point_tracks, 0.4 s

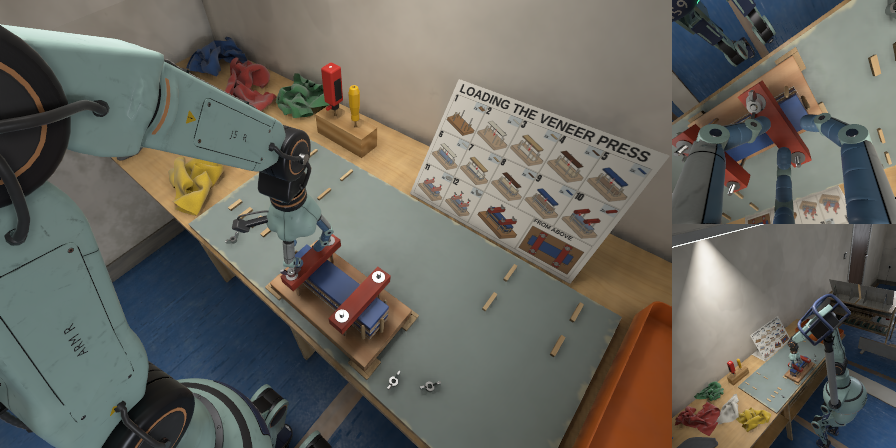R -65 50 704, 7 61 79, 24 -78 58, 41, tips 0 -26 146, 26 15 146, -25 15 146. Base. Camera 741, -7 -61 -79
0: (291.2, 209.3, 0.610)
1: (296.7, 261.8, 0.687)
2: (305.9, 236.2, 0.722)
3: (0.000, -0.026, 0.146)
4: (0.026, 0.015, 0.146)
5: (-0.025, 0.015, 0.146)
base: (0.000, 0.000, 0.000)

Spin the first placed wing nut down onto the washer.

0: (287.2, 223.2, 0.594)
1: (293.4, 275.6, 0.670)
2: (303.1, 248.3, 0.706)
3: (0.000, -0.028, 0.146)
5: (-0.026, 0.015, 0.146)
